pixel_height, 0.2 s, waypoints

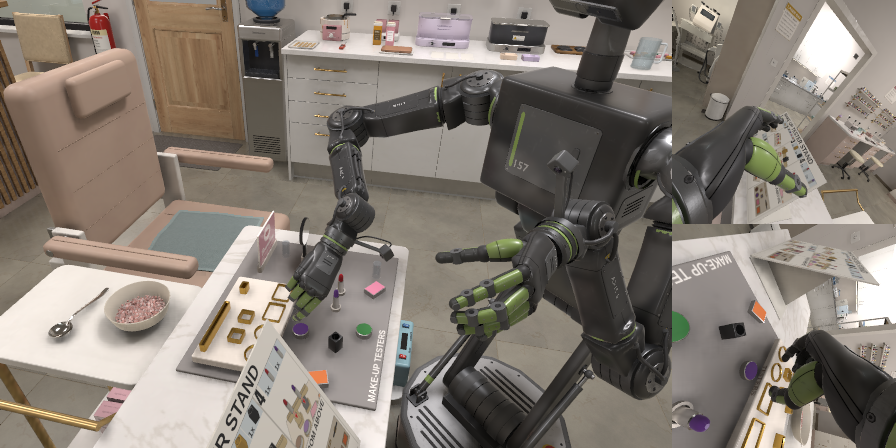R -60 648 663, -52 85 7, -19 -4 -98, 28, tips 15 17 124, 16 76 125, 6 43 74, -10 40 66, -21 39 60. L 151 359 415, -96 29 2, 7 17 98, 96, tips 15 12 123, 21 -106 124, 4 -106 125, -13 -107 122, -28 -104 102. Base. Camera 738, 1 56 83, 100 -2 0

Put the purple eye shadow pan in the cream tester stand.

R300309078500500500501t500499500i500501500m500500500r500500500l500500500 L451279379500500500500 B500500500
